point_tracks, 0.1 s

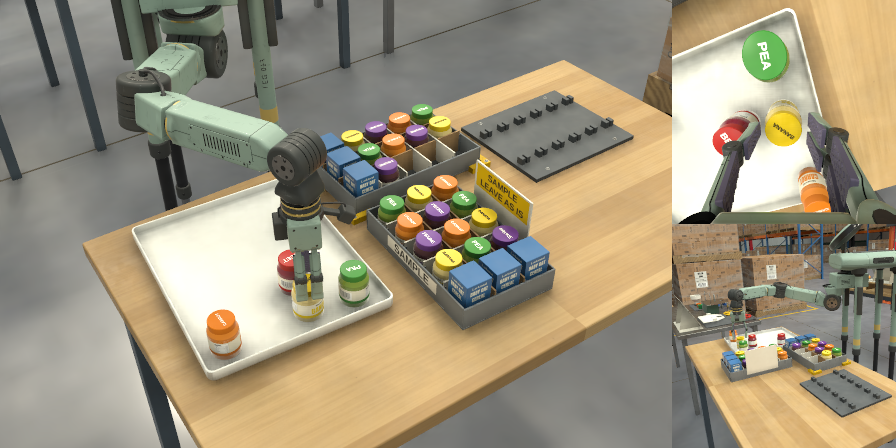R -49 90 1353, 4 78 63, 15 62 -77, 59. Base. Camera 1009, -4 -78 -63
0: (301.4, 221.0, 1.277)
1: (303.0, 260.9, 1.383)
2: (308.7, 292.1, 1.322)
base: (0.000, 0.000, 0.000)

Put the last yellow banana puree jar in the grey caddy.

0: (300.9, 223.5, 1.281)
1: (303.7, 266.9, 1.379)
2: (308.0, 290.5, 1.332)
